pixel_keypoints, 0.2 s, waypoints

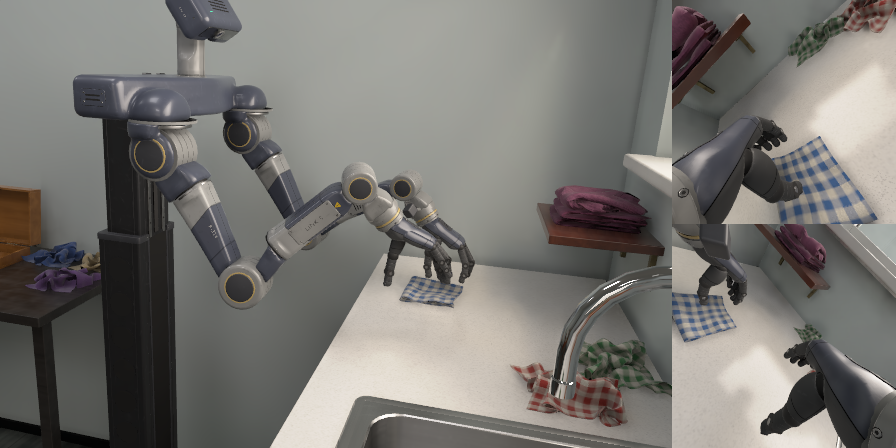R 159 109 1201, 3 96 28, 98 -8 16, 96, tips 15 -10 123, 21 104 125, 4 104 126, -12 104 121, -28 103 103. L 265 123 1435, -4 96 26, -96 -11 26, 64, tips 15 -7 124, 21 -86 125, 4 -86 125, -13 -87 122, -28 -89 109. Base. Camera 1442, 5 -97 -25

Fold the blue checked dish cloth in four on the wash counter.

Rt500500500i500499501m499500500r500500500l500500500 L603507505580575505617582505t500500500i500499500m500500500r500500500l500500500 B500500500
